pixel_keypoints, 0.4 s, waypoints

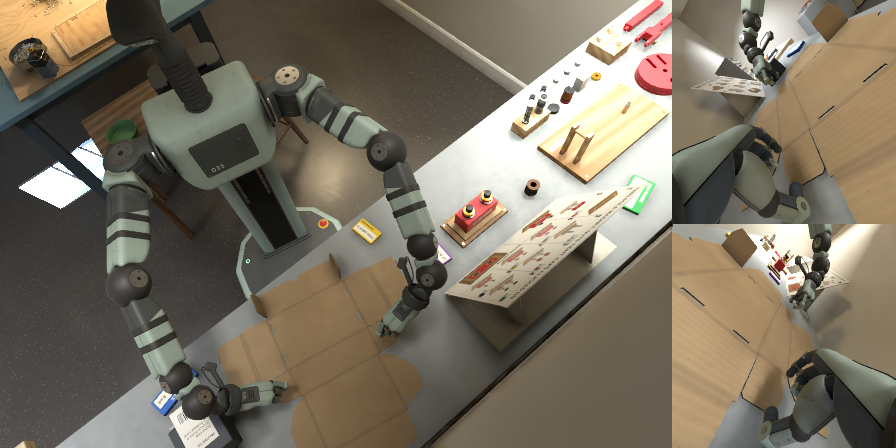R -155 413 1114, 28 42 87, 94 -31 -15, 29, tips 13 11 91, 13 68 91, 5 37 63, -8 33 56. L 142 258 1144, 5 54 84, 75 -58 33, 28, tips 13 -11 91, 13 -68 91, 5 -37 62, -9 -34 55. Base. Camera 1170, -15 -45 -88

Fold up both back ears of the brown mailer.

R418744512431754510446748511t500500500i500501500m500500500r500500499 L558626511563643511547664509t500500500i500500500m500500500r500500500 B500500500
